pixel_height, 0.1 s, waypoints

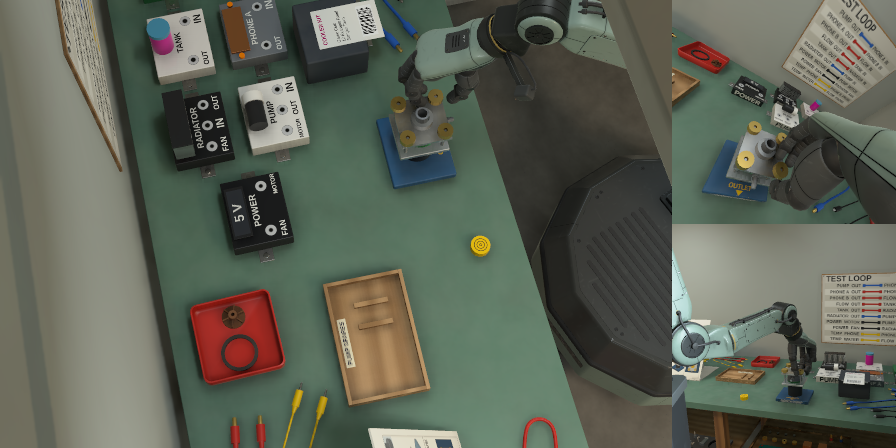R 176 1458 770, 0 100 0, -100 0 10, 31, tips 19 31 148, 31 81 149, 8 81 150, -14 48 80. Base. Camera 1591, 1 94 35, 100 -1 0

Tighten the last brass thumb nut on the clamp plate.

R436093133500500500501t500500500i500500501m500500500r500500500 B499500500
